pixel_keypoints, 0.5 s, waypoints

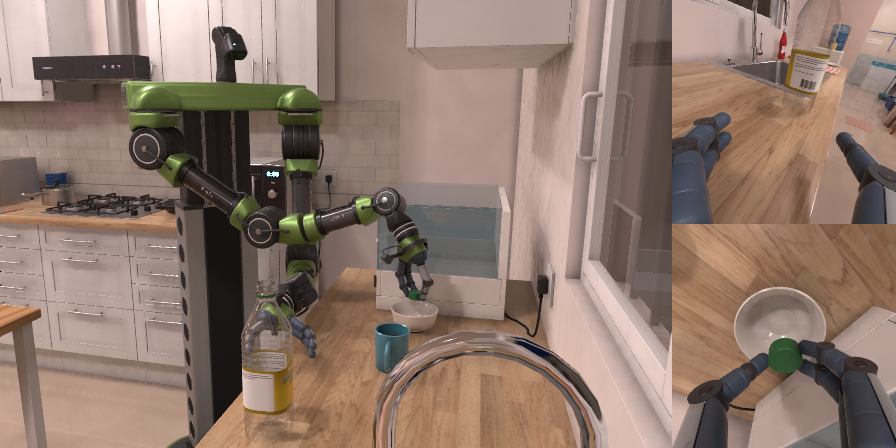R 205 173 1397, 15 95 29, -50 -18 85, 29, tips 0 -23 145, 12 24 147, -12 21 146. L -115 260 1147, 19 43 -88, -97 -3 -23, 115, tips 0 67 145, 12 -65 147, -12 -66 147. Camera 558, 0 -98 -21

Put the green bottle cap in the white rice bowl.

R574536500583605505575600496t500508498i500492498m500496499 L439635500410686499477683500t500500500i500500500m500501500
